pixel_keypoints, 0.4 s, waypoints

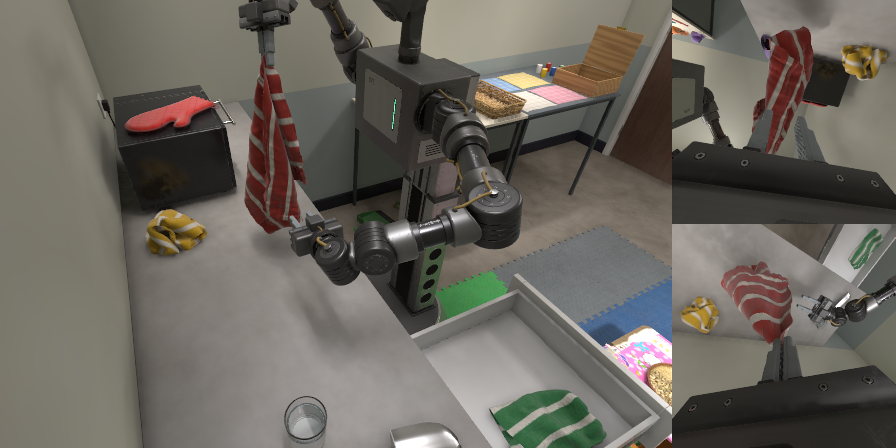R -157 -376 916, 5 97 23, 87 7 -48, 2. L -83 -12 953, -42 -41 81, -90 27 -33, 32. Camera 1739, 0 -78 -63

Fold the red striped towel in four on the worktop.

R428171501430257499434255502 L484525500455496500475487500
